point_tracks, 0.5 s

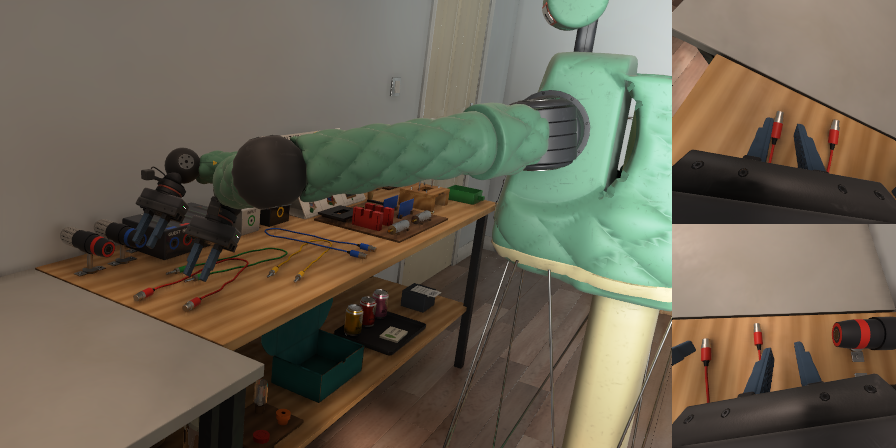R -451 39 1517, -36 88 -31, -91 -27 31, 30. L -309 109 1427, -34 90 -26, -92 -27 29, 30. Camera 607, 9 -96 -28
0: (166.3, 195.6, 1.554)
1: (152.2, 242.5, 1.509)
2: (135.0, 236.7, 1.524)
10: (216.7, 223.2, 1.459)
11: (185.9, 268.7, 1.435)
12: (205.2, 275.3, 1.420)

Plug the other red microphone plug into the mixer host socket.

0: (166.1, 195.6, 1.554)
1: (152.1, 242.6, 1.509)
2: (134.8, 236.8, 1.524)
10: (216.5, 244.6, 1.472)
11: (185.3, 289.7, 1.448)
12: (204.2, 296.6, 1.433)
